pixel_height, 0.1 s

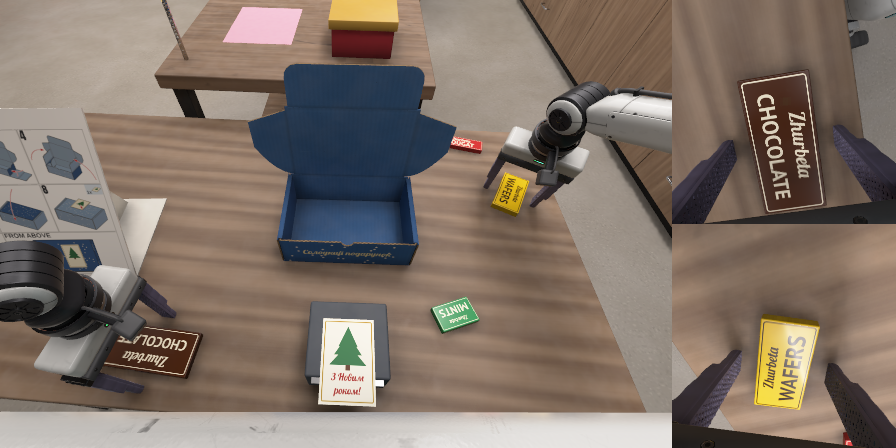R 392 533 464, 13 97 22, -85 0 53, 91. L -303 537 130, 0 100 0, -14 0 -99, 106. Base. Head 0 55. Camera 550, 0 82 57, 100 0 0

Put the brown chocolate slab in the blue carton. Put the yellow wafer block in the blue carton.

R511190018500500500460 L150347013500500500460 B500500500
